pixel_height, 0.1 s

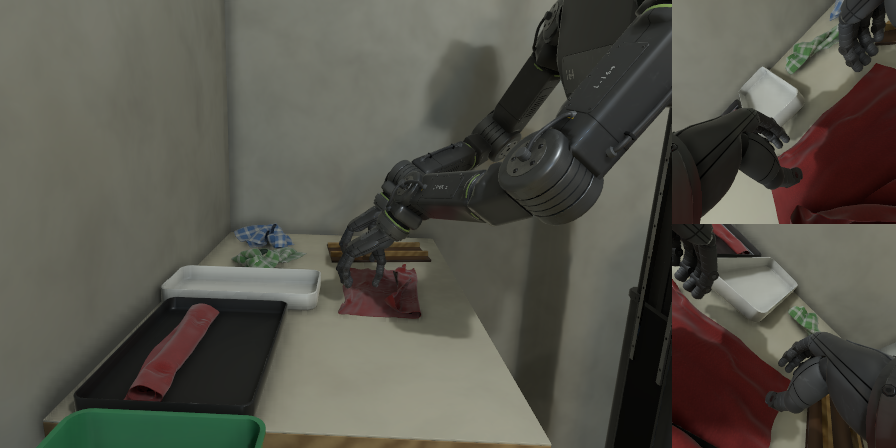R 64 329 1052, -1 100 -3, -100 -1 3, 36, tips 12 15 104, 18 64 105, 4 64 105, -11 64 102, -23 66 92. L 59 329 896, 0 100 4, 99 0 -15, 37, tips 12 -15 104, 18 -64 105, 4 -64 105, -11 -64 102, -23 -66 92. Base. Camera 373, 1 24 97, 100 -2 0

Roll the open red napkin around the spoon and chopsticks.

R359259036500500500499t500500500i500499500m500500500r500500500l500500500 L361283036500500500499t500500500i500501500m500500500r500501500l500501500 B500500500
